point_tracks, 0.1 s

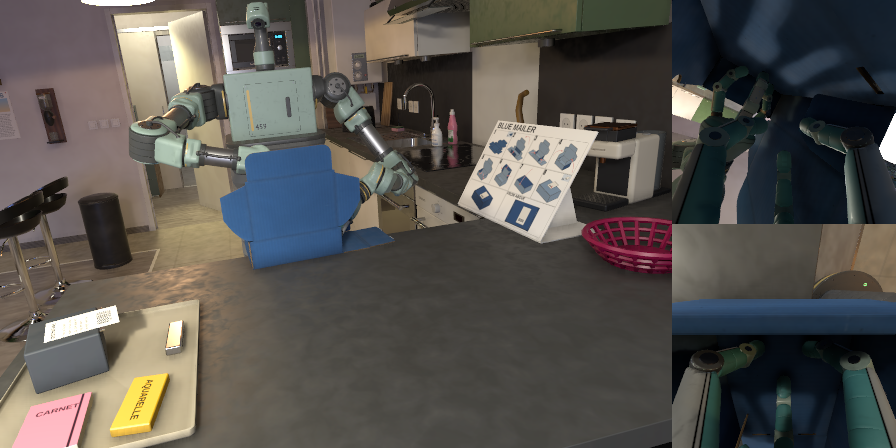R -170 68 1281, 9 95 30, 23 -32 92, 48, tips 0 -33 147, 27 16 147, -28 16 147. L -59 7 1254, -76 57 -33, 60 80 -1, 43, tips 0 29 147, 26 -15 146, -26 -15 147. Base. Camera 451, -9 -95 -30
0: (266.5, 205.6, 1.245)
1: (267.7, 252.8, 1.250)
2: (276.8, 243.5, 1.312)
3: (0.000, -0.033, 0.147)
4: (0.027, 0.016, 0.147)
5: (-0.028, 0.016, 0.147)
10: (346.6, 200.5, 1.294)
11: (320.0, 234.9, 1.254)
12: (305.7, 216.0, 1.255)
13: (0.000, 0.029, 0.147)
14: (0.026, -0.015, 0.146)
15: (-0.026, -0.015, 0.147)
base: (0.000, 0.000, 0.000)

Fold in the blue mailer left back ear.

0: (266.6, 209.3, 1.249)
1: (266.9, 257.0, 1.249)
2: (277.2, 246.4, 1.321)
3: (0.000, -0.034, 0.147)
4: (0.033, 0.018, 0.149)
5: (-0.035, 0.021, 0.149)
10: (353.6, 199.4, 1.313)
11: (325.8, 231.9, 1.274)
12: (312.3, 212.6, 1.279)
13: (0.000, 0.030, 0.147)
14: (0.025, -0.015, 0.146)
15: (-0.026, -0.015, 0.146)
